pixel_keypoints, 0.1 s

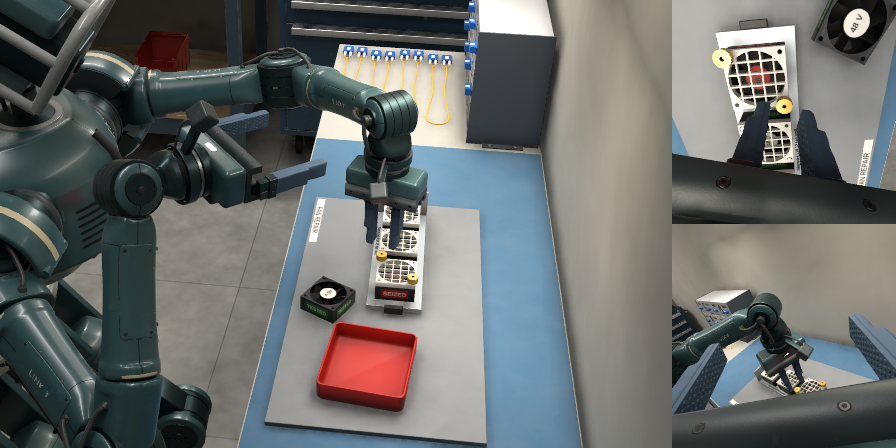R -60 -96 1109, 79 -28 55, 60 54 -59, 110. L 71 20 1397, -2 82 57, -91 -25 32, 26. Base. Camera 917, 2 -82 -58

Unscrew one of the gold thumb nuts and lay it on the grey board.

R364415500 L550423502 B500500500
